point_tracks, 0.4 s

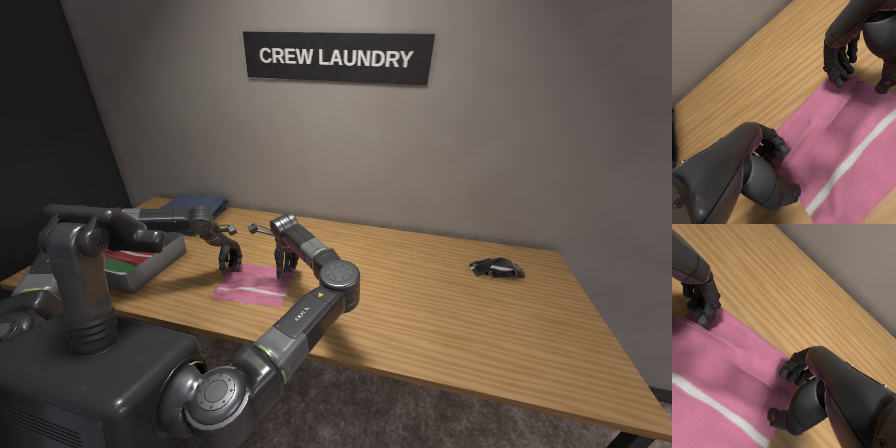R -194 168 1078, -13 96 24, 2 -24 97, 48, tips 15 15 124, 21 78 125, 4 78 126, -13 79 122, -27 81 109. L -375 157 1087, -3 98 22, -35 20 -92, 47, tips 15 -16 124, 21 -78 125, 4 -78 125, -13 -79 122, -28 -81 109. Base. Camera 733, 2 -87 -50
0: (283.0, 238.2, 1.049)
1: (277.9, 274.5, 1.045)
2: (281.7, 267.0, 1.111)
3: (0.015, 0.015, 0.124)
4: (0.021, 0.078, 0.125)
5: (0.004, 0.078, 0.126)
6: (-0.013, 0.079, 0.122)
7: (-0.027, 0.081, 0.109)
10: (227.7, 234.6, 1.060)
11: (222.9, 270.5, 1.056)
12: (235.5, 264.3, 1.118)
13: (0.015, -0.016, 0.124)
14: (0.021, -0.078, 0.125)
15: (0.004, -0.078, 0.125)
16: (-0.013, -0.079, 0.122)
17: (-0.028, -0.081, 0.109)
base: (0.000, 0.000, 0.000)

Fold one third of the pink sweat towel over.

0: (282.9, 237.5, 1.052)
1: (278.7, 273.5, 1.052)
2: (282.1, 265.9, 1.115)
3: (0.015, 0.017, 0.124)
4: (0.021, 0.077, 0.125)
5: (0.004, 0.077, 0.126)
6: (-0.013, 0.077, 0.122)
7: (-0.027, 0.079, 0.109)
10: (228.2, 233.8, 1.062)
11: (223.9, 269.6, 1.061)
12: (236.4, 262.9, 1.122)
13: (0.015, -0.015, 0.124)
15: (0.004, -0.077, 0.125)
16: (-0.013, -0.078, 0.122)
17: (-0.028, -0.079, 0.109)
